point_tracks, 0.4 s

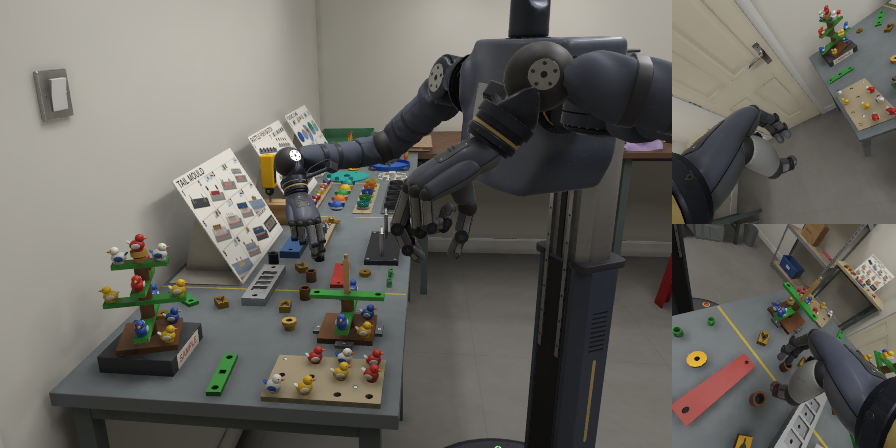R -51 60 1356, 11 94 33, 27 29 -92, 35, tips 15 22 124, 24 72 125, 6 72 125, -10 40 66, -21 39 59. L 119 28 682, 4 95 31, 100 -4 -1, 28, tips 14 -25 125, 23 -68 125, 6 -68 125, -10 -40 66, -21 -39 60. Base. Camera 1374, -3 -95 -31
0: (307.2, 200.0, 1.317)
1: (310.9, 244.4, 1.381)
2: (316.3, 252.0, 1.331)
3: (0.015, 0.022, 0.124)
4: (0.024, 0.072, 0.125)
5: (0.006, 0.072, 0.125)
6: (-0.010, 0.040, 0.066)
7: (-0.021, 0.039, 0.059)
10: (436.3, 147.0, 0.645)
11: (454.3, 245.7, 0.682)
12: (414.4, 247.2, 0.683)
13: (0.014, -0.025, 0.125)
14: (0.023, -0.068, 0.125)
15: (0.006, -0.068, 0.125)
16: (-0.010, -0.040, 0.066)
17: (-0.021, -0.039, 0.060)
base: (0.000, 0.000, 0.000)

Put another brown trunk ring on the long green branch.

0: (307.1, 204.5, 1.359)
1: (305.9, 247.9, 1.422)
2: (313.3, 255.5, 1.371)
3: (0.015, 0.020, 0.124)
4: (0.024, 0.073, 0.125)
5: (0.007, 0.073, 0.125)
7: (-0.022, 0.039, 0.059)
10: (436.4, 147.2, 0.645)
11: (454.4, 245.9, 0.682)
12: (414.3, 247.3, 0.682)
13: (0.015, -0.025, 0.125)
14: (0.024, -0.068, 0.126)
15: (0.006, -0.067, 0.125)
17: (-0.022, -0.039, 0.059)
